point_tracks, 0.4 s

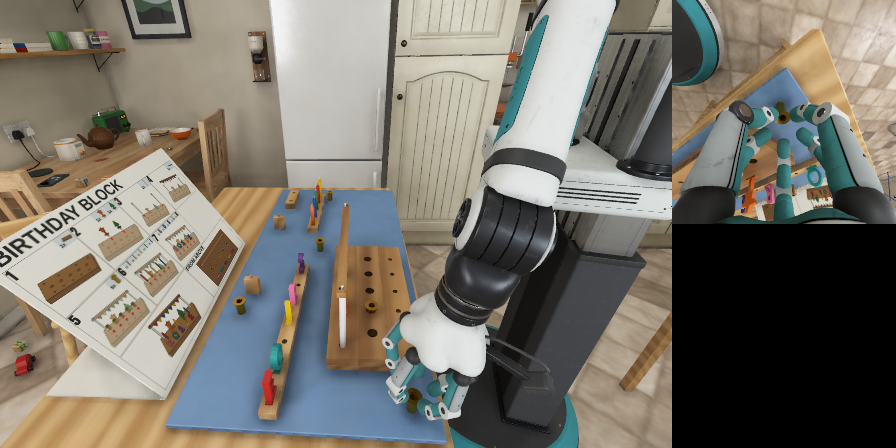R 109 217 427, -19 84 51, -98 -19 -5, 33, tips 0 -24 147, 23 -7 147, 14 20 147, -15 20 147, -24 -7 147. Base. Camera 473, -2 -86 -51
0: (448.8, 323.3, 0.366)
1: (434.7, 386.6, 0.428)
2: (396.7, 380.2, 0.426)
3: (0.000, -0.024, 0.147)
4: (0.023, -0.007, 0.147)
5: (0.014, 0.020, 0.147)
6: (-0.015, 0.020, 0.147)
7: (-0.024, -0.007, 0.147)
base: (0.000, 0.000, 0.000)

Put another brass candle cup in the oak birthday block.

0: (447.7, 325.3, 0.367)
1: (433.7, 388.1, 0.430)
2: (396.2, 381.8, 0.427)
3: (0.000, -0.025, 0.147)
4: (0.024, -0.008, 0.147)
7: (-0.024, -0.008, 0.147)
